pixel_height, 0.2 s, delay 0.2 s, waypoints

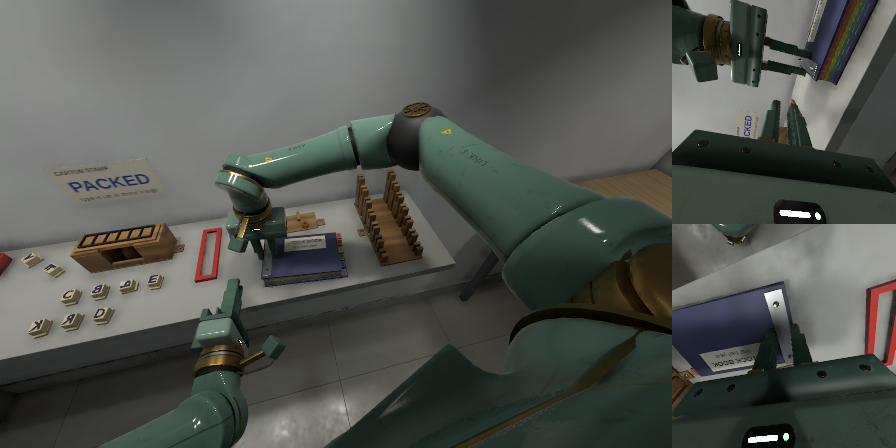R -158 464 357, 0 100 0, -99 0 -13, 19. L -193 431 247, -15 10 98, 2 100 -10, 12. Base. Head -33 46. Camera 514, 0 72 70, 100 0 0

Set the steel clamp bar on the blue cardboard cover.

R267252050499499500513 L234288083500500500500 B500500500 E504500
